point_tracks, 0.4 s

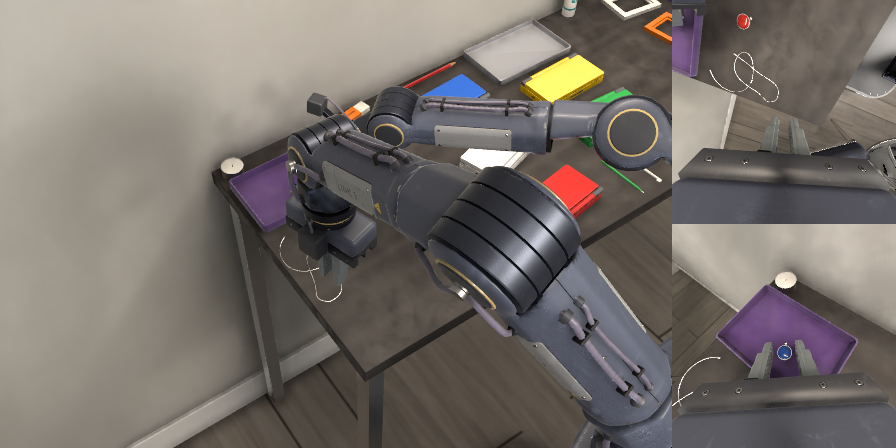R -53 -67 1256, -61 37 70, 26 -75 61, 32. L -4 62 1042, 3 64 77, 77 48 -43, 14. Camera 940, -3 -64 -77
0: (348.5, 148.9, 1.171)
1: (297.5, 192.9, 1.240)
2: (306.7, 170.0, 1.272)
10: (329.0, 210.6, 0.950)
11: (341.9, 275.7, 1.035)
12: (322.4, 262.8, 1.050)

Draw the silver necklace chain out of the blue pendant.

0: (352.0, 135.0, 1.147)
1: (299.6, 180.6, 1.215)
2: (309.0, 157.5, 1.247)
10: (329.1, 210.5, 0.950)
11: (341.9, 275.7, 1.035)
12: (322.4, 262.8, 1.050)
